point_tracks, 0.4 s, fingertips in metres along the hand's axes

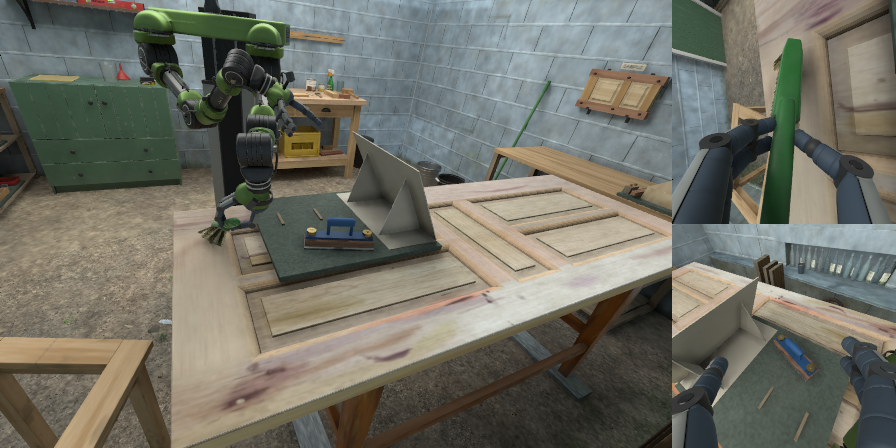R -92 -290 907, 65 76 -2, -49 40 -77, 124, tips 0 -71 146, 12 70 147, -12 70 146. L -287 -2 829, -69 58 42, 72 52 46, 16, tips 0 16 144, 12 -16 146, -12 -17 146. Base. Camera 1373, 10 -86 -51
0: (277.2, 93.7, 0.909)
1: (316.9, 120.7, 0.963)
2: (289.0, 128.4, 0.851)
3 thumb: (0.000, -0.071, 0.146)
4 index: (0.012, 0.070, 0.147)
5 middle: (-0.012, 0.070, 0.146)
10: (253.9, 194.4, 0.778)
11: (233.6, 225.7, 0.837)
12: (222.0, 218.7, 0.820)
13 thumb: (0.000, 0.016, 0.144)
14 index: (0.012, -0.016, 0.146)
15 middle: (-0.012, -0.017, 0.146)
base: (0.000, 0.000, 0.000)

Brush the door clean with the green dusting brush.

0: (277.3, 93.7, 0.910)
1: (316.9, 120.7, 0.963)
2: (289.0, 128.4, 0.852)
4 index: (0.012, 0.070, 0.146)
10: (252.2, 178.1, 0.748)
11: (244.5, 211.9, 0.829)
12: (237.8, 207.8, 0.828)
13 thumb: (0.000, -0.009, 0.132)
14 index: (0.012, 0.004, 0.137)
15 middle: (-0.012, 0.010, 0.133)
